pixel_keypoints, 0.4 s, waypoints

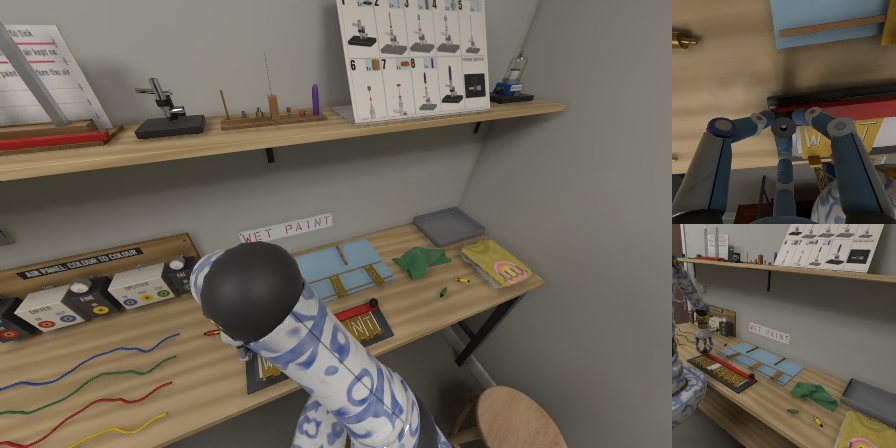R -248 347 656, 1 79 62, 96 16 -22, 24, tips 0 -21 146, 18 9 147, -15 11 147. Base. Camera 1577, 0 -78 -62

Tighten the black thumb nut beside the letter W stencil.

R401647500404675502422684498t500493500i505504499m492503499 B500499500
